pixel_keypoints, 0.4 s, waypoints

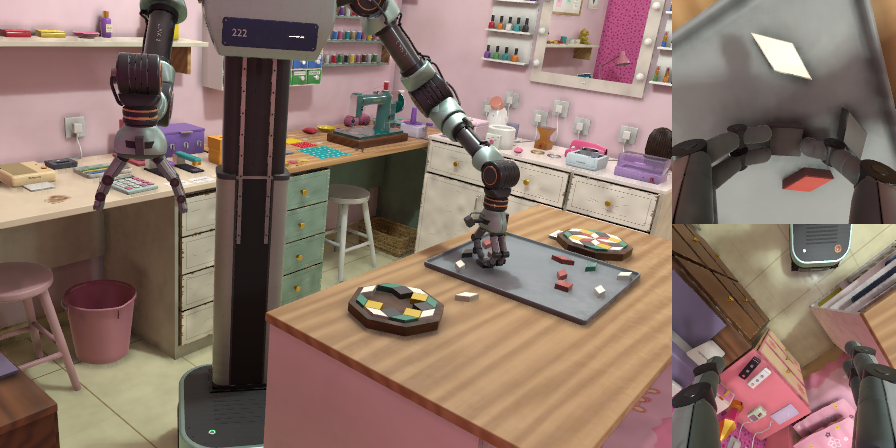R -358 -39 1192, -8 94 33, 97 0 24, 126, tips 0 -75 146, 12 74 147, -12 74 147. L 386 99 1670, -8 94 33, -33 -34 88, 27, tips 0 24 129, 12 -20 131, -12 -20 131. Base. Camera 629, 8 -94 -33

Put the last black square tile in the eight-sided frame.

R305372500t500500500i500500500m500500500 L656475493646537489652545497t500493497i500506497m500507497 B500500500
